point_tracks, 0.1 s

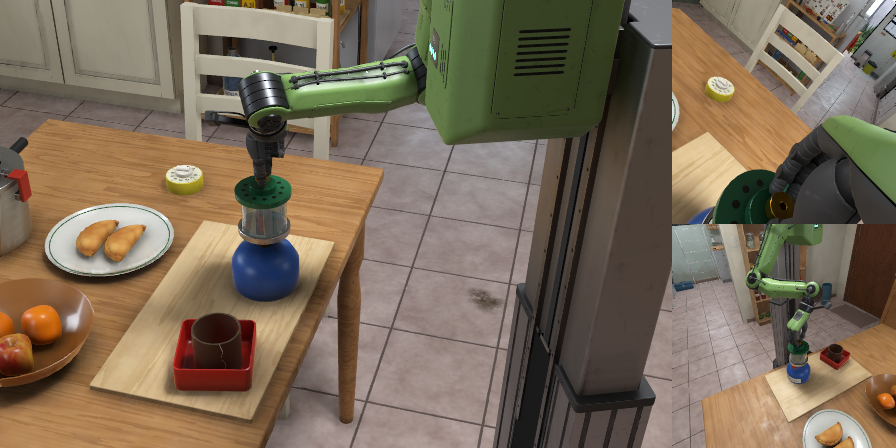R -128 -86 1611, -3 83 56, 3 -56 83, 18, tips 13 30 124, 24 63 125, 7 64 125, -10 43 55. Base. Camera 1086, 1 -83 -56
0: (259.8, 111.1, 1.544)
1: (259.8, 179.1, 1.595)
2: (261.9, 167.7, 1.627)
3: (0.013, 0.030, 0.124)
4: (0.024, 0.063, 0.125)
5: (0.007, 0.064, 0.125)
6: (-0.010, 0.043, 0.055)
base: (0.000, 0.000, 0.000)

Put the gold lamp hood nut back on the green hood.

0: (264.4, 111.5, 1.542)
1: (258.8, 176.2, 1.601)
2: (263.5, 169.6, 1.620)
3: (0.016, 0.040, 0.121)
4: (0.022, 0.055, 0.123)
5: (0.006, 0.058, 0.123)
6: (-0.010, 0.043, 0.056)
base: (0.000, 0.000, 0.001)
